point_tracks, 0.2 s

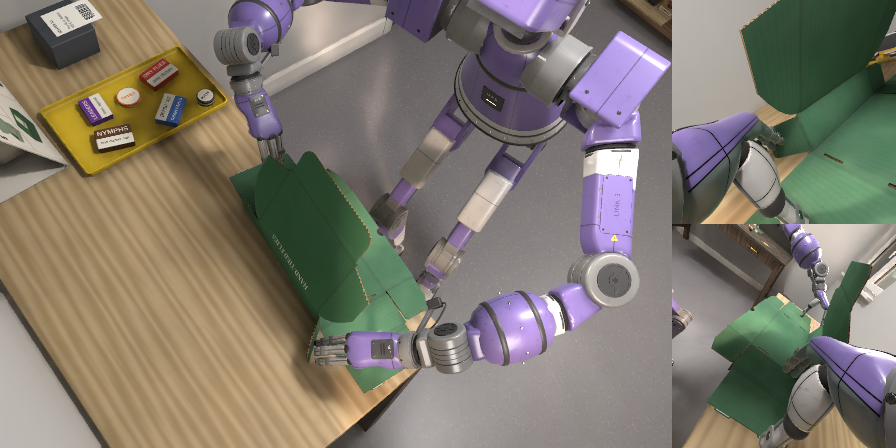R -151 -162 1342, -17 52 84, 53 76 -36, 83, tips 15 -2 124, 21 96 125, 4 96 125, -13 97 122. L 20 235 1224, -41 24 88, 91 9 40, 94, tips 15 6 123, 21 -103 125, 4 -103 126, -13 -103 122. Base. Camera 1201, 13 -49 -87
0: (267.5, 107.4, 1.241)
1: (250.9, 128.2, 1.360)
2: (275.2, 163.7, 1.323)
3: (0.015, -0.002, 0.124)
4: (0.021, 0.096, 0.125)
5: (0.004, 0.096, 0.125)
6: (-0.013, 0.097, 0.122)
10: (374.5, 340.5, 1.118)
11: (371.9, 346.1, 1.247)
12: (317.8, 345.3, 1.201)
13: (0.015, 0.006, 0.123)
14: (0.021, -0.103, 0.125)
15: (0.004, -0.103, 0.126)
16: (-0.013, -0.103, 0.122)
base: (0.000, 0.000, 0.000)

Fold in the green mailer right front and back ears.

0: (288.0, 118.8, 1.245)
1: (269.3, 138.1, 1.364)
2: (293.8, 174.0, 1.328)
4: (0.021, 0.097, 0.125)
6: (-0.013, 0.096, 0.122)
10: (374.5, 340.6, 1.121)
11: (371.1, 346.2, 1.249)
12: (318.0, 345.4, 1.203)
13: (0.015, 0.005, 0.124)
